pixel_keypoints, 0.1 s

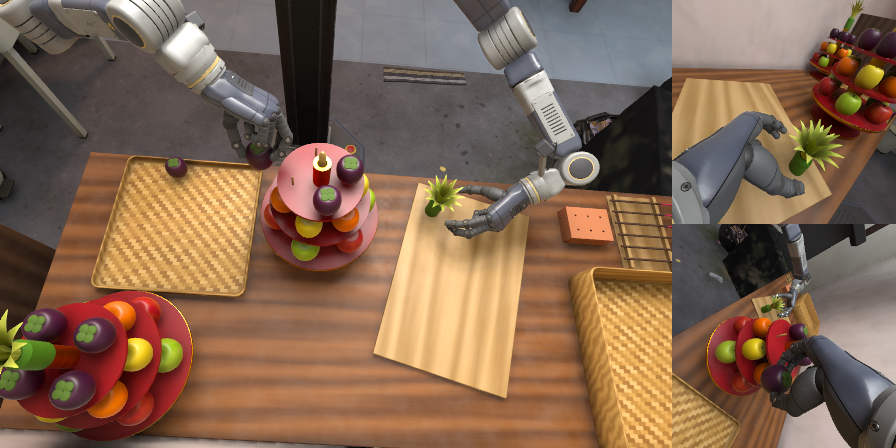R -128 -122 618, -4 72 70, 100 -2 8, 37, tips 15 19 124, 24 72 126, 6 70 125, -10 42 56, -22 41 51. L 272 -36 827, -76 -7 64, 38 -85 36, 78, tips 15 0 125, 24 -93 125, 6 -93 126, -10 -40 66, -21 -39 60. Base. Camera 809, 6 -37 -93

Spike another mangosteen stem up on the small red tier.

R444257472437369478463368477t503526493i498484496m500490497r500500500l501499501 L677478500625445502614504499t500500500i500500500m500500500r500500499l499500499
